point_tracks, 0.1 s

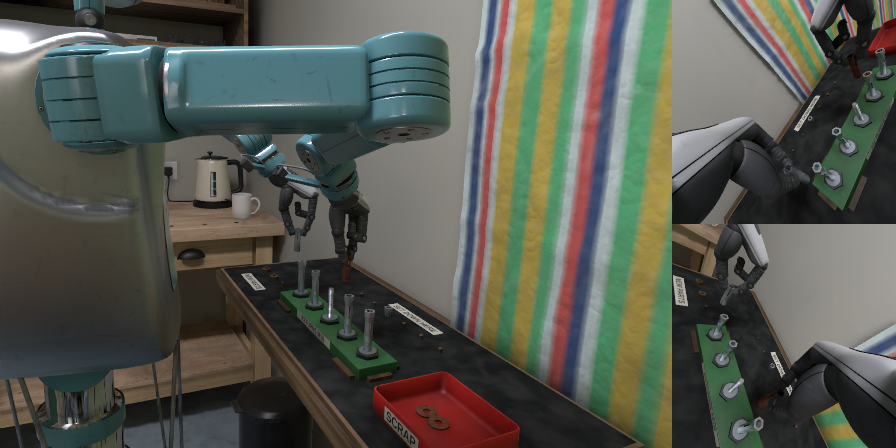R 21 55 904, -3 98 21, 54 -16 82, 2, tips 15 34 125, 16 57 125, 7 44 64. L -81 13 1100, -4 98 21, -100 -2 -8, 2, tips 15 -34 124, 17 -57 126, 6 -44 65. Base. Camera 422, 4 -98 -21
0: (349.4, 187.0, 0.879)
1: (343.6, 255.1, 0.895)
2: (350.0, 252.6, 0.913)
3: (0.015, 0.034, 0.125)
4: (0.016, 0.057, 0.125)
5: (0.007, 0.044, 0.064)
10: (299.3, 173.6, 1.074)
11: (292.7, 228.7, 1.099)
12: (302.9, 228.9, 1.101)
13: (0.015, -0.034, 0.124)
14: (0.017, -0.057, 0.126)
15: (0.006, -0.044, 0.065)
base: (0.000, 0.000, 0.000)

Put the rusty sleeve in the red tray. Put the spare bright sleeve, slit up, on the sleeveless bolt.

0: (369.6, 192.3, 0.828)
1: (362.9, 264.2, 0.846)
2: (369.6, 261.7, 0.861)
3: (0.016, 0.045, 0.121)
4: (0.018, 0.047, 0.122)
5: (0.007, 0.045, 0.063)
10: (310.2, 176.3, 1.019)
11: (303.5, 234.2, 1.044)
12: (313.2, 234.6, 1.044)
13: (0.016, -0.044, 0.121)
14: (0.018, -0.046, 0.122)
15: (0.006, -0.044, 0.063)
